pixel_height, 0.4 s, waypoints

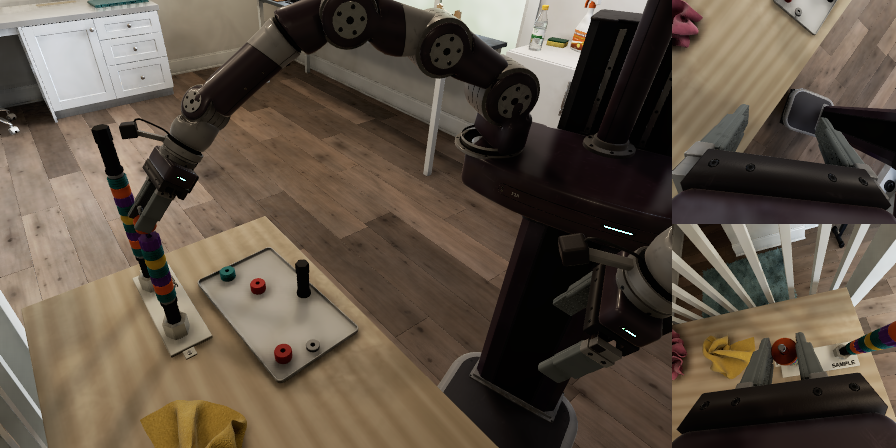R -339 458 631, -55 75 -38, -56 1 83, 34. L 277 436 358, -29 92 28, 47 -12 87, 94. Base. Camera 763, 0 60 80, 100 0 0

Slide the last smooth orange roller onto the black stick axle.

R144225288500500500511 L561334327500500500500 B500500500
